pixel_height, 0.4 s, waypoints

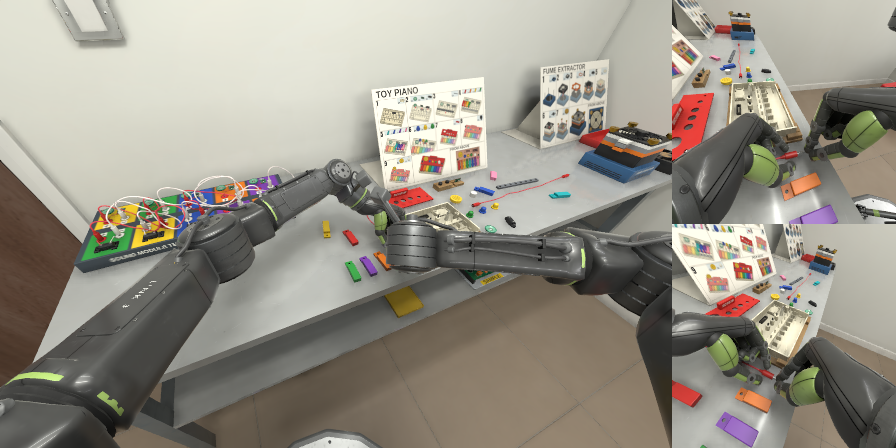R 155 432 372, -18 92 36, 88 -1 47, 0, tips 15 39 124, 17 50 125, 6 44 68, -10 41 60, -21 40 55. L 144 448 412, 24 76 -60, -92 -3 -40, 6, tips 15 -32 124, 15 -64 126, 7 -44 74, -10 -40 66, -21 -39 60. Base. Head 6 42. Camera 469, 0 67 74, 100 0 0

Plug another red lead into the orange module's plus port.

R404255037500500500500t500505499i501497499m500500500r500500500l500500500 L393244031500500500499t500500500i501501499m500500500l500500500 B500500500
